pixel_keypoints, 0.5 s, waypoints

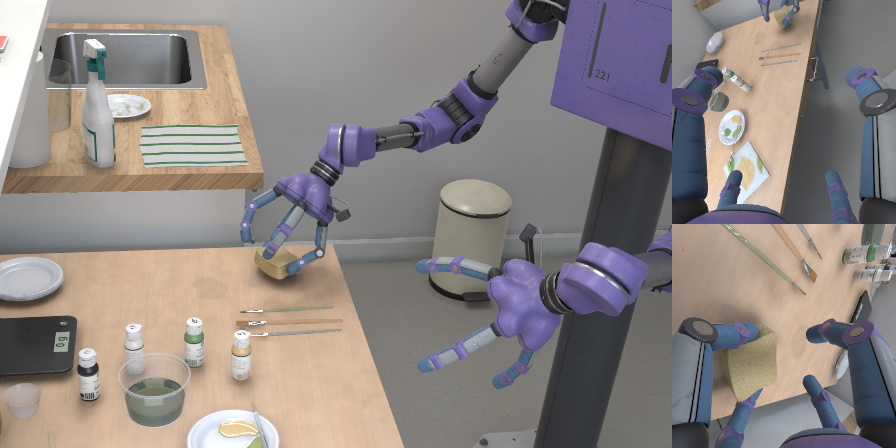R -137 54 1929, -58 81 -4, -81 -58 -8, 92, tips 0 -59 179, 52 0 179, 0 53 178, -62 4 179. L 200 157 1466, -60 31 74, 58 -47 67, 195, tips 0 110 179, 110 0 179, 0 -110 179, -110 0 179. Camera 1060, 7 -87 -48

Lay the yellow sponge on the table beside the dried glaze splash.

R466476503458574503406518502t500488500i518500500m500519500r492496499 L683620500
